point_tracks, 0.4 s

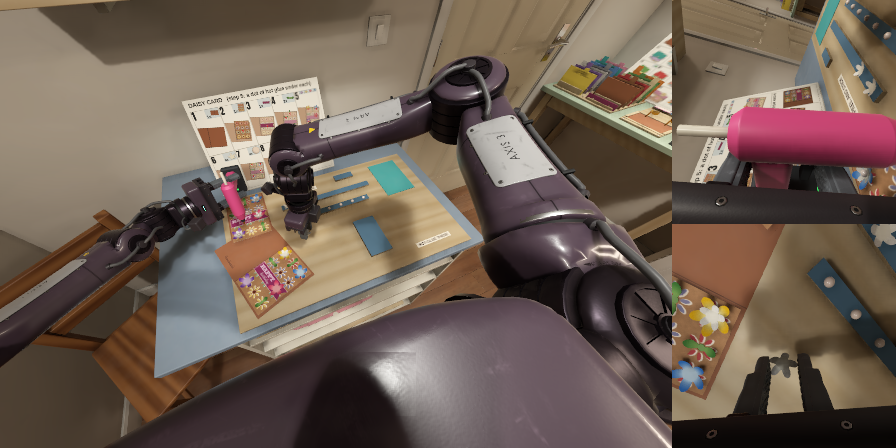R -87 20 648, 0 56 83, 28 -79 54, 24. L -275 -106 629, 69 -52 50, 5 72 69, 48. Base. Head -23 55. Camera 599, 0 -57 -82
0: (299.8, 203.4, 0.549)
1: (302.3, 236.1, 0.636)
2: (307.7, 223.7, 0.660)
10: (193.9, 205.7, 0.569)
11: (241.0, 194.8, 0.652)
12: (232.5, 174.6, 0.605)
base: (0.000, 0.000, 0.000)
head: (-0.395, 0.959)

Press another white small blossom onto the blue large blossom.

0: (292.6, 234.7, 0.503)
1: (295.3, 264.3, 0.592)
2: (303.5, 252.1, 0.612)
10: (193.6, 205.7, 0.568)
11: (240.8, 194.7, 0.651)
12: (232.3, 174.6, 0.605)
